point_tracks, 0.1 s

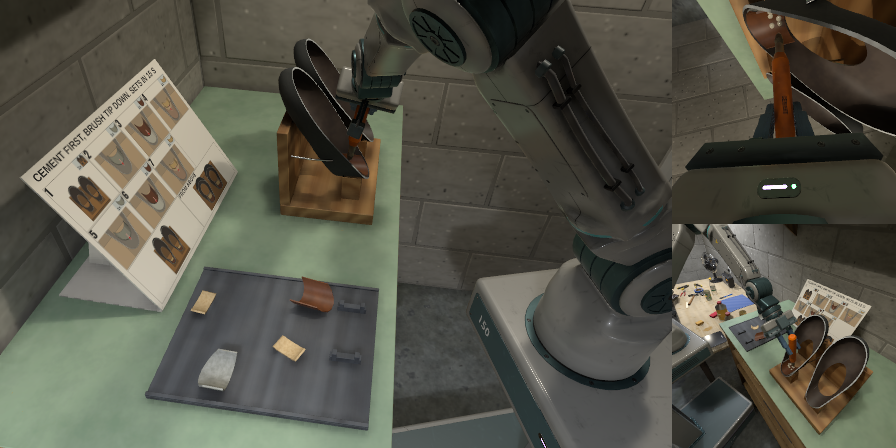R 54 -233 926, -4 4 100, -97 -24 -3, 25. Camera 665, 4 -75 -66
0: (369.4, 85.1, 0.806)
1: (373.3, 108.0, 0.926)
2: (351.3, 102.4, 0.925)

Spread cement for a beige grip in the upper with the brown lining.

0: (379.1, 81.3, 0.787)
1: (375.6, 103.5, 0.907)
2: (365.6, 101.0, 0.907)
